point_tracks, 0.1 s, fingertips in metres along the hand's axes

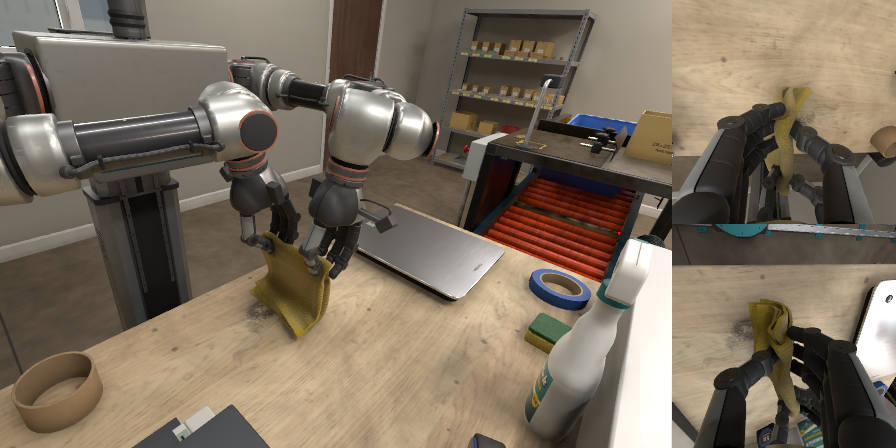R -111 31 615, 15 79 60, 62 -54 56, 8, tips 0 -12 146, 23 12 146, 0 13 148, -23 10 147. L -24 65 564, -25 87 42, -61 20 -77, 10, tips 0 14 146, 23 -7 146, 0 -14 148, -23 -9 147. Camera 445, 8 -88 -46
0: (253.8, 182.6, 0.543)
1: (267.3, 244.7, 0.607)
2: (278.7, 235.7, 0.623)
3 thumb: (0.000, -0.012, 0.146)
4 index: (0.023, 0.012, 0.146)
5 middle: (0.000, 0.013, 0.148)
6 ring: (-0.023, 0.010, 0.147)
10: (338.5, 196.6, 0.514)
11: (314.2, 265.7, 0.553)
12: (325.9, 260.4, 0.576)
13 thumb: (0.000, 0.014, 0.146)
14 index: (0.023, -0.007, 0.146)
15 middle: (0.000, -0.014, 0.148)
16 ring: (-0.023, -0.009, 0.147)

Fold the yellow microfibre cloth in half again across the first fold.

0: (233.9, 186.1, 0.514)
1: (260.3, 243.1, 0.591)
2: (268.4, 235.2, 0.600)
3 thumb: (0.000, -0.008, 0.144)
5 middle: (0.000, 0.007, 0.146)
6 ring: (-0.023, 0.008, 0.147)
10: (327.0, 193.3, 0.488)
11: (308.8, 263.5, 0.538)
12: (317.2, 259.1, 0.553)
13 thumb: (0.000, 0.010, 0.144)
14 index: (0.023, -0.008, 0.146)
15 middle: (0.000, -0.010, 0.146)
16 ring: (-0.023, -0.007, 0.146)
